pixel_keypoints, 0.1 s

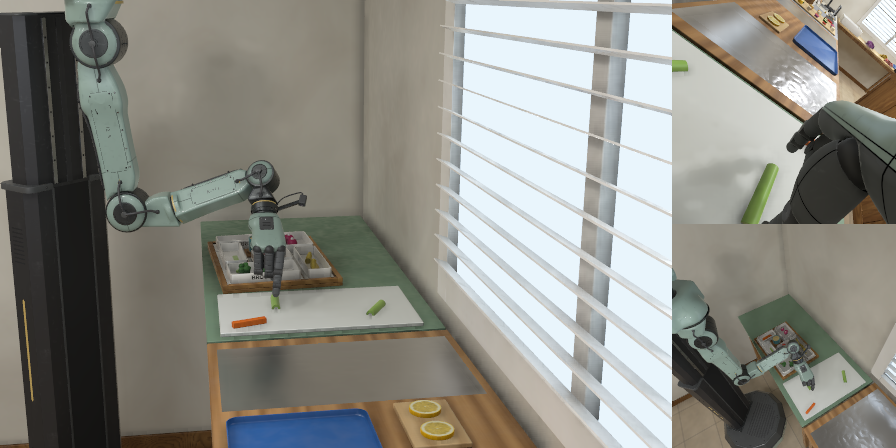R -146 138 2191, 0 97 25, 11 25 -96, 70, tips 20 -5 149, 19 117 150, 8 52 89, -13 48 79. Base. Camera 743, 0 -97 -25

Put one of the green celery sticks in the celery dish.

R437515500438580499439595502t500502500i500498500m500500500r500500499 B500500500
